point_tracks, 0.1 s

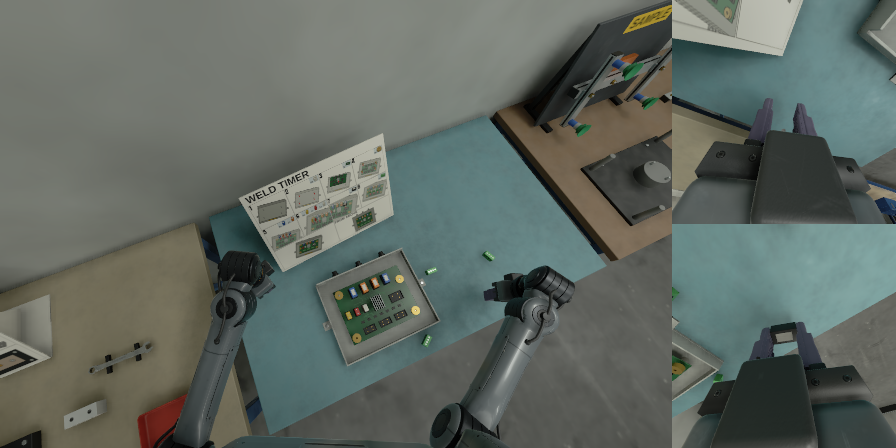R 463 209 782, 0 36 93, 100 6 -2, 35. L -203 169 768, 0 36 93, 65 71 -27, 32. Base. Camera 1714, 0 -36 -93
0: (521.1, 290.0, 0.670)
1: (485.0, 294.6, 0.783)
2: (504.1, 295.7, 0.782)
10: (251.7, 274.5, 0.656)
11: (269.1, 289.3, 0.761)
12: (258.5, 275.4, 0.775)
base: (0.000, 0.000, 0.000)

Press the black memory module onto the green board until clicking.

0: (505.8, 288.5, 0.656)
1: (473.4, 294.5, 0.767)
2: (488.7, 294.2, 0.767)
10: (251.4, 274.6, 0.656)
11: (268.8, 289.4, 0.761)
12: (258.3, 275.5, 0.775)
